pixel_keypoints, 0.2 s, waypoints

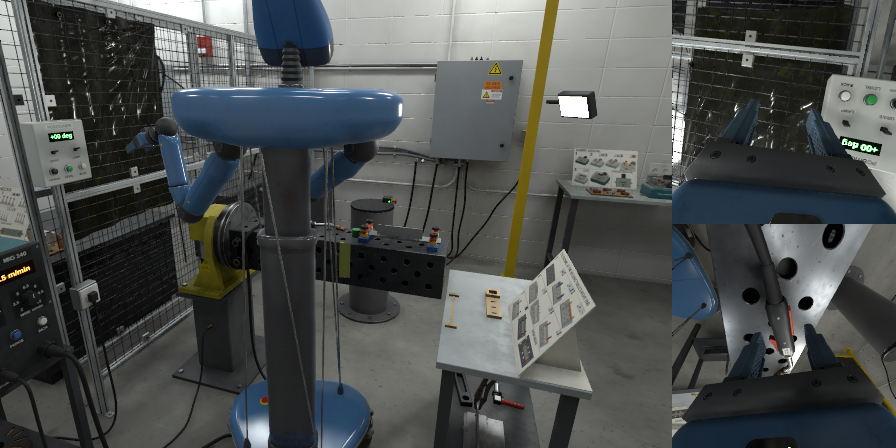R -231 -61 1931, 29 85 44, -10 -43 90, 56. L -798 -304 1631, -76 24 60, -55 26 -80, 68. Base. Camera 791, 1 -95 -31

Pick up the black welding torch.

R442448501451486501451477501 L317370500293388500313385500 B500500500
